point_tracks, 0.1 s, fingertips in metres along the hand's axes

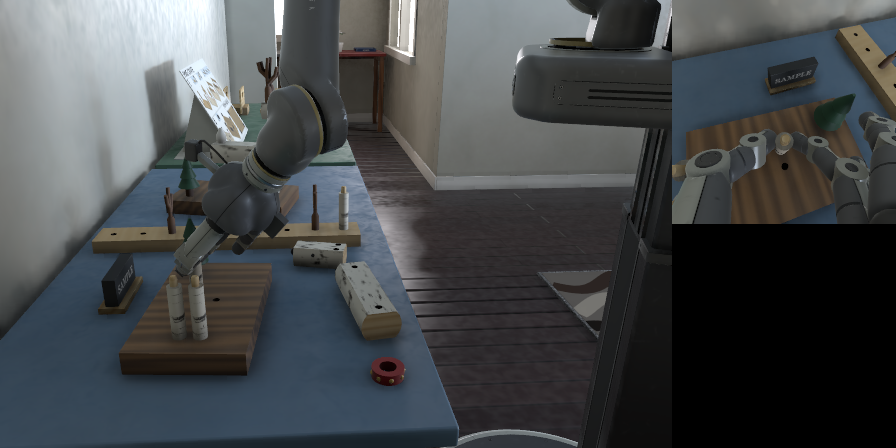R -202 48 814, -60 62 50, 32 -38 87, 12, tips 0 -20 176, 30 95 177, 0 16 178, -30 94 177. Camera 438, 0 -93 -36
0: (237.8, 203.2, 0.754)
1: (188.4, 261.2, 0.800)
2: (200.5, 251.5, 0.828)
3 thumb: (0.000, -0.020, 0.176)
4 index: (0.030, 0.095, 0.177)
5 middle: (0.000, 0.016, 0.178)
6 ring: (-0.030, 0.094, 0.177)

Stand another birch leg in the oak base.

0: (238.0, 206.9, 0.756)
1: (191.0, 262.6, 0.807)
2: (198.5, 256.6, 0.824)
3 thumb: (0.000, -0.009, 0.172)
5 middle: (0.000, -0.003, 0.170)
